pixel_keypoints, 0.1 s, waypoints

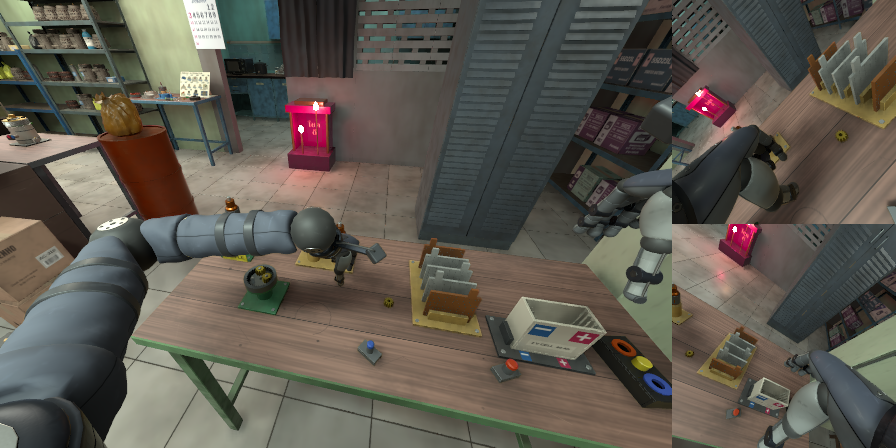R 330 36 295, 0 81 59, 34 -55 76, 96, tips 15 -12 123, 21 106 124, 4 106 125, -13 107 122, -28 104 102. L 22 117 574, 0 81 58, -43 53 -73, 20, tips 15 -22 125, 15 -72 126, 7 -43 74, -10 -40 66, -21 -39 60. Camera 541, 0 -81 -59

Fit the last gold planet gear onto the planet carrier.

R853401498798597499749503498 L533525504526590509531576500t500499500i500500499m500500500l500500500
